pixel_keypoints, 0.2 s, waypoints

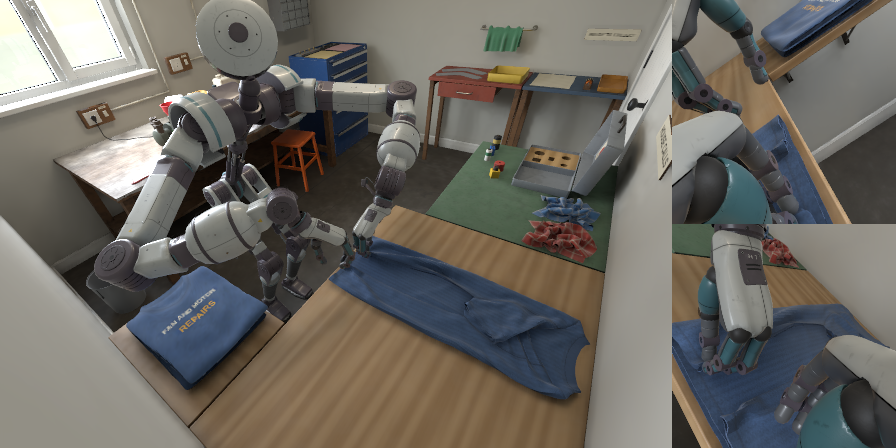R -9 110 975, 8 77 63, 99 1 -15, 40, tips 21 28 153, 30 88 155, 6 88 155. L 103 88 1095, 7 77 63, 60 -54 59, 0, tips 22 -52 151, 30 -69 154, 6 -67 153. Base. Camera 797, -8 -77 -63

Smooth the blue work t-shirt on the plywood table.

R493508500487551500506552500t500500500i500500500m500500500 L528497502529535501526540501t501493497i500507497m500501500 B500500500
